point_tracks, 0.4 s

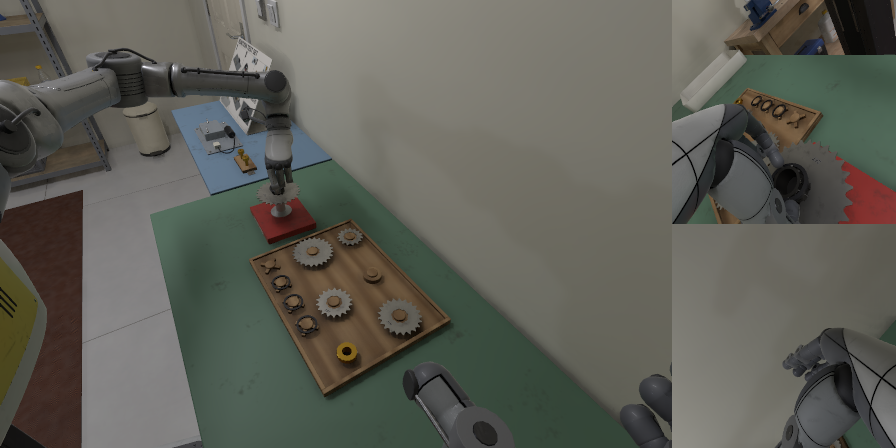R 97 67 144, -11 -62 78, 95 15 26, 104, tips 9 -10 133, 25 112 135, 7 113 135, -11 113 131. L -151 -95 960, 3 78 63, -10 -62 77, 24, tips 15 -20 122, 18 -72 120, 7 -48 71, -11 -45 64. Base. Camera 654, -3 -77 -64
0: (1134.7, 1248.9, 0.050)
1: (441.7, 387.2, 0.128)
2: (689.5, 397.4, 0.159)
3: (0.009, -0.010, 0.133)
4: (0.025, 0.112, 0.135)
5: (0.007, 0.113, 0.135)
6: (-0.011, 0.113, 0.131)
10: (271.5, 145.7, 0.885)
11: (278.0, 182.6, 0.977)
12: (277.6, 191.6, 0.943)
13: (0.015, -0.020, 0.122)
14: (0.018, -0.072, 0.120)
15: (0.007, -0.048, 0.071)
16: (-0.011, -0.045, 0.064)
base: (0.000, 0.000, 0.000)

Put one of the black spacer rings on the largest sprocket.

0: (1107.4, 1192.2, 0.052)
1: (441.8, 378.5, 0.130)
2: (686.6, 390.3, 0.161)
10: (271.9, 148.9, 0.891)
11: (278.1, 184.7, 0.985)
12: (277.7, 194.5, 0.949)
13: (0.015, -0.018, 0.122)
14: (0.018, -0.075, 0.121)
16: (-0.011, -0.046, 0.064)
